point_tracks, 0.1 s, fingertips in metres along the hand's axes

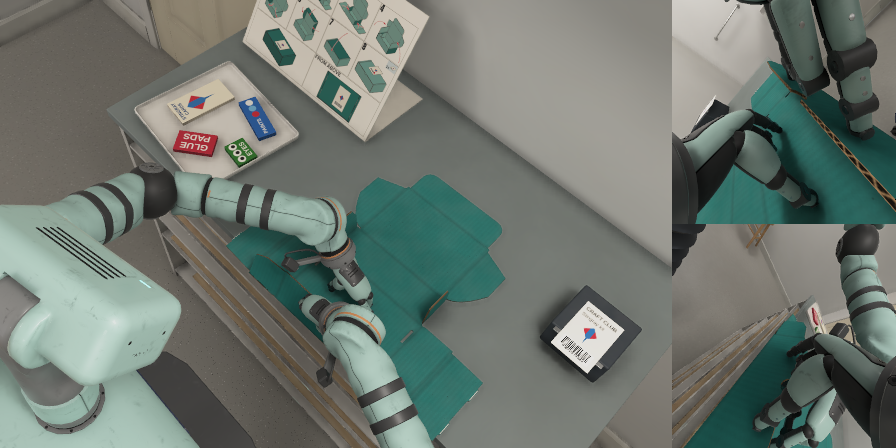R -21 168 1134, 16 33 93, -70 -63 34, 61, tips 9 -10 103, 12 89 103, 5 37 62. L 31 151 1204, -3 53 84, -75 -57 33, 61, tips 13 12 102, 13 -87 104, 5 -37 63. Base. Camera 1110, 4 -53 -85
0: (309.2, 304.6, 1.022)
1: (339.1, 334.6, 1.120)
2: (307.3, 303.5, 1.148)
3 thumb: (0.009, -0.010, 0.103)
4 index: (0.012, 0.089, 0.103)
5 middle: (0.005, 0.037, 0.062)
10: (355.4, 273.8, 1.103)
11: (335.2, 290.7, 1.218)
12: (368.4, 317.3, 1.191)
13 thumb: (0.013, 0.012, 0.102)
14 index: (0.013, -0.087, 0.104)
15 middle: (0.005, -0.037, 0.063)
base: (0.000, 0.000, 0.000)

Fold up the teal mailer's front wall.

0: (302.8, 317.4, 1.013)
1: (329.7, 349.8, 1.109)
2: (298.9, 319.1, 1.136)
3 thumb: (0.008, -0.007, 0.104)
5 middle: (0.005, 0.037, 0.063)
10: (353.8, 275.8, 1.110)
11: (336.9, 295.1, 1.222)
12: (363.8, 316.5, 1.200)
13 thumb: (0.017, 0.006, 0.103)
14 index: (0.015, -0.074, 0.107)
